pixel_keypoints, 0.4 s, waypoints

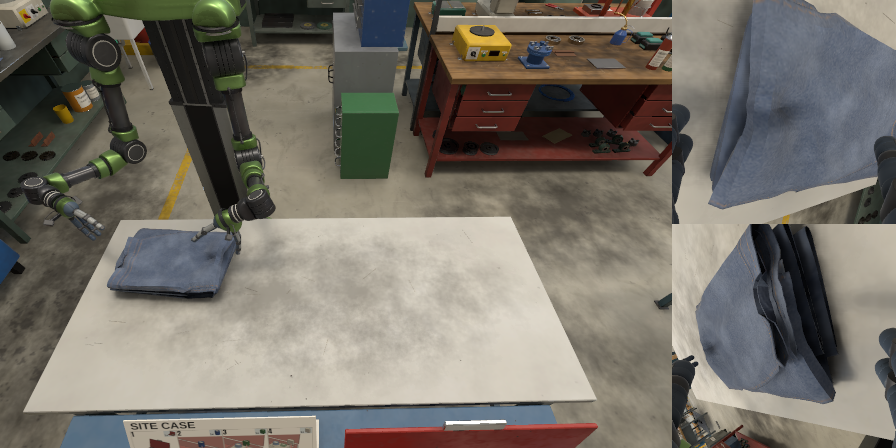R -846 25 1203, 63 69 35, -65 22 73, 126, tips 0 -75 145, 12 74 147, -12 74 146. L -411 69 1180, -49 68 54, -86 -26 -45, 126, tips 0 76 146, 12 -74 147, -12 -74 147. Base. Camera 1114, 1 -65 -76

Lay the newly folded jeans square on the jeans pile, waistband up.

R223461485255492481251505485t500500500i500499500m500500500 L371481466344515482388529458t500500500i500500500m500500500 B500500500
